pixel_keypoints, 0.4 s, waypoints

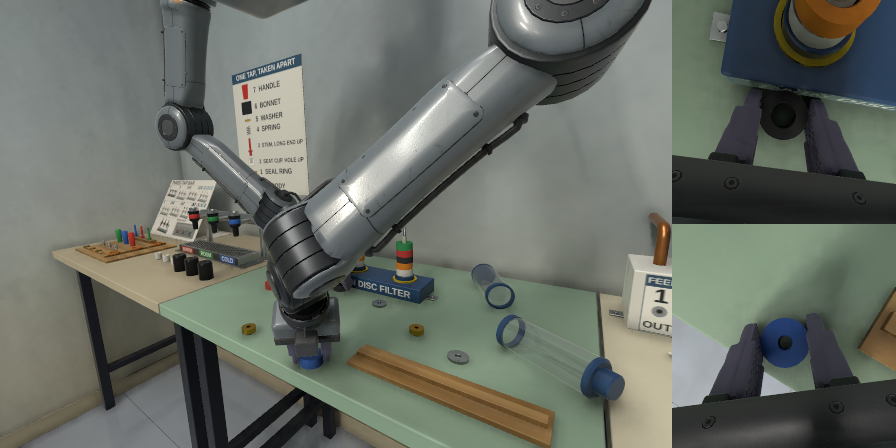R -42 214 543, 1 73 68, 100 -5 4, 39. L 11 152 845, 35 74 58, 80 8 -60, 39. Base. Camera 1130, -4 -98 -19

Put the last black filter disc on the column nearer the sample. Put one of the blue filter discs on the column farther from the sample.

R469625498460686499489683498 L486535498511585502496580495 B500500500
